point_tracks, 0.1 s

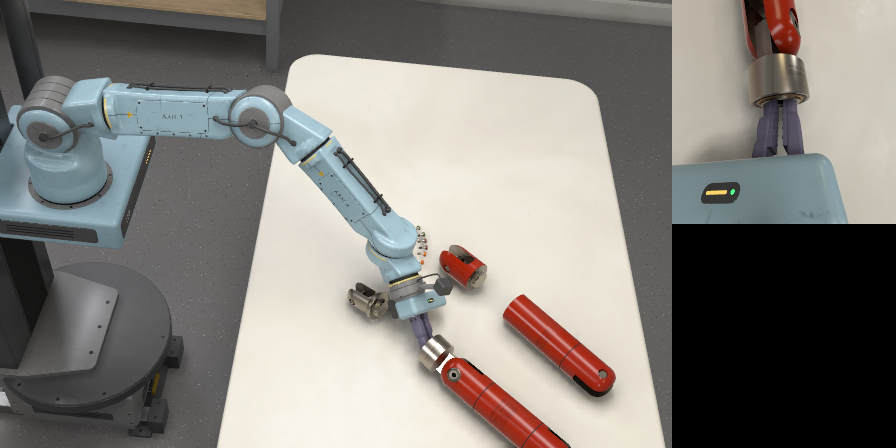R 162 214 1552, 32 94 -13, -63 11 -77, 7. Base. Camera 1317, 6 -67 -74
0: (403.4, 278.9, 1.567)
1: (429.3, 340.5, 1.562)
2: (421.2, 343.7, 1.542)
base: (0.000, 0.000, 0.000)

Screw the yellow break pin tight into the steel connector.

0: (404.0, 279.5, 1.570)
1: (429.0, 341.6, 1.563)
2: (420.7, 344.4, 1.541)
